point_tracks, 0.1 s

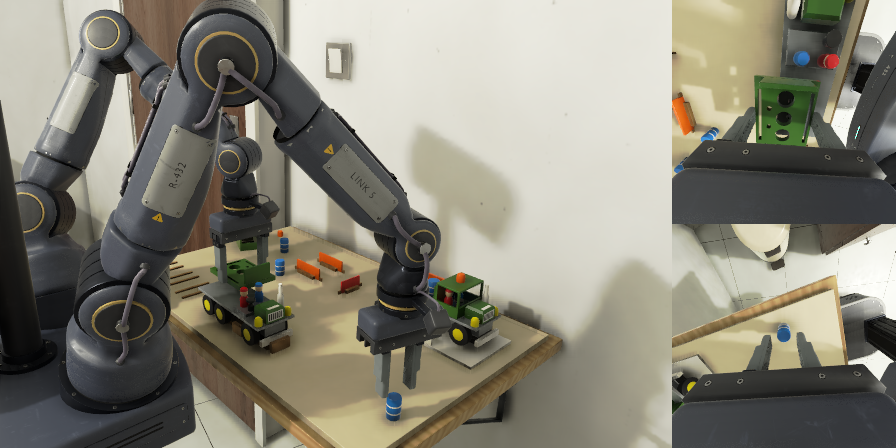R 85 226 761, -2 94 33, -89 13 -44, 36. L -183 90 1048, -3 94 33, -75 20 -63, 79. Base. Camera 531, 2 -95 -33
0: (400.5, 306.4, 0.722)
1: (411.1, 376.6, 0.774)
2: (378.3, 386.9, 0.749)
10: (239.8, 210.6, 1.009)
11: (219.5, 275.4, 1.017)
12: (262.9, 262.7, 1.080)
base: (0.000, 0.000, 0.000)

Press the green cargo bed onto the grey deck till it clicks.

0: (400.6, 306.6, 0.722)
1: (411.2, 376.8, 0.774)
2: (378.4, 387.0, 0.749)
10: (232.1, 213.4, 0.998)
11: (213.9, 278.3, 1.009)
12: (253.8, 266.5, 1.065)
